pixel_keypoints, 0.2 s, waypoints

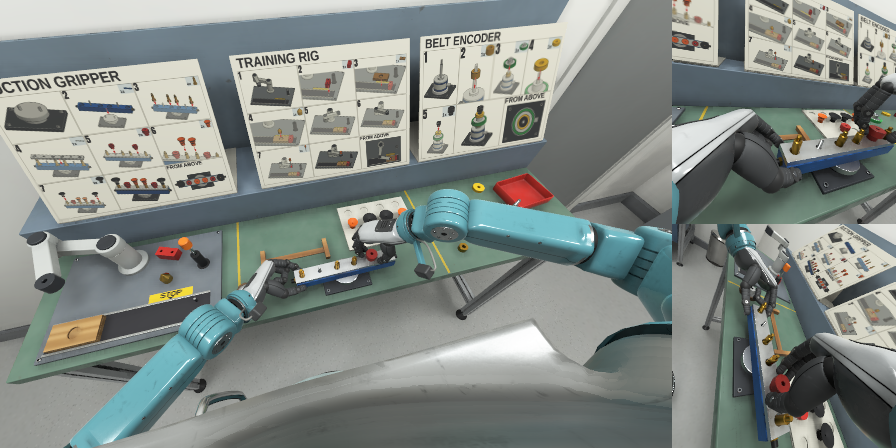R 84 74 601, 1 58 81, -89 -37 27, 30, tips 16 24 124, 21 70 126, 4 68 126. L -86 130 608, 76 20 62, 25 78 -57, 17, tips 15 -26 124, 14 -69 125, 6 -45 63. Base. Head -14 54. Camera 616, 0 -58 -81

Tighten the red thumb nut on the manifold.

R542499500547545510523543492t500499500i500499500m500502500 L414575500463587507462575493t503465486i507536484m500500500 B500500500
